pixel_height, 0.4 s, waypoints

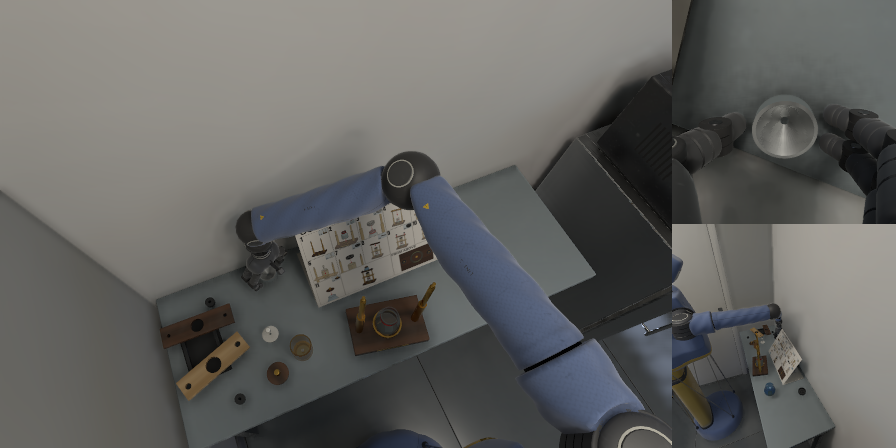R -242 1313 504, -6 100 2, -69 -3 -72, 72, tips 0 -48 176, 15 47 178, -15 47 178. Base. Camera 1342, -1 89 46, 100 1 0

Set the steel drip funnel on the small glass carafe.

R266271028501499501488t500507500i500493500m500494500 B500500500
